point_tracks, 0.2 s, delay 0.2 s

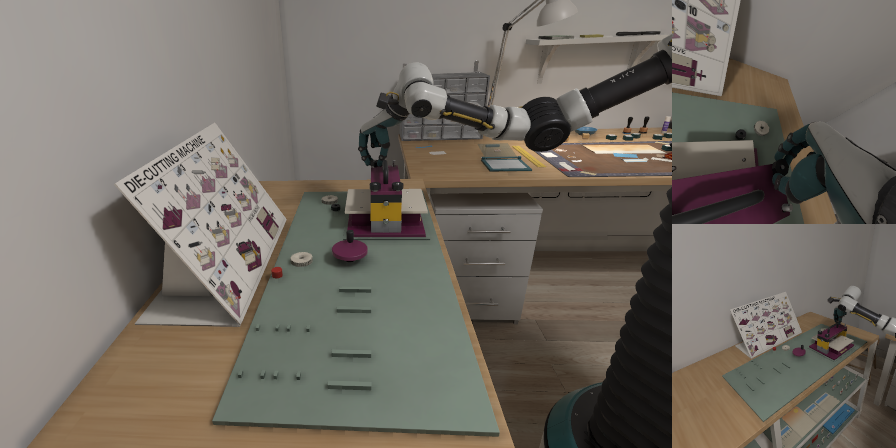R 101 -165 1045, 4 90 43, -75 -26 61, 16, tips 13 30 124, 24 61 125, 6 62 126, -10 41 62, -21 39 56. Base. Camera 455, -4 -90 -44
0: (373.4, 113.0, 0.994)
1: (379.0, 160.9, 1.034)
2: (367.9, 158.7, 1.056)
3: (0.013, 0.030, 0.124)
4: (0.024, 0.061, 0.125)
5: (0.006, 0.062, 0.126)
6: (-0.010, 0.041, 0.062)
7: (-0.021, 0.039, 0.056)
base: (0.000, 0.000, 0.000)

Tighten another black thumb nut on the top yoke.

0: (373.2, 113.2, 0.993)
1: (374.7, 161.0, 1.037)
2: (372.2, 158.9, 1.054)
3: (0.020, 0.065, 0.108)
4: (0.021, 0.044, 0.118)
5: (0.005, 0.043, 0.116)
6: (-0.010, 0.041, 0.057)
7: (-0.021, 0.039, 0.053)
